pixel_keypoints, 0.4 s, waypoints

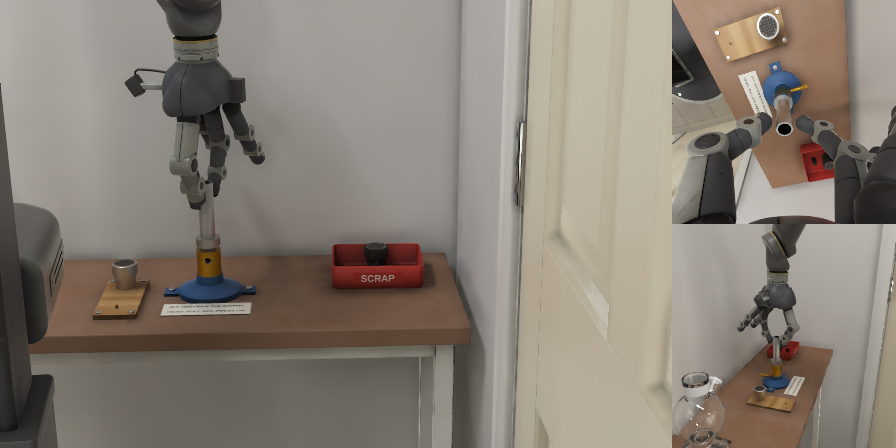R -179 -52 1520, 2 94 33, 30 -32 90, 30, tips 0 -28 176, 30 124 157, 0 25 178, -30 123 159. Camera 570, -1 -95 -31

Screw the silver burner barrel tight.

R366313500378449500360434499t500499500i500500500m500499500r500502499
